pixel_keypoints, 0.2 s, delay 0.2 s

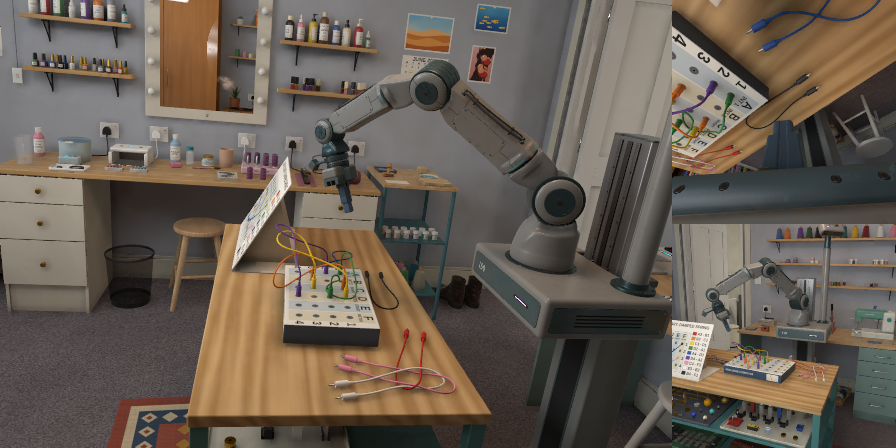R 35 -44 1497, 23 97 8, 54 -20 82, 0. Base. Camera 1393, 9 -95 -29

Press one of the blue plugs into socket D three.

R496413539500471517507470513
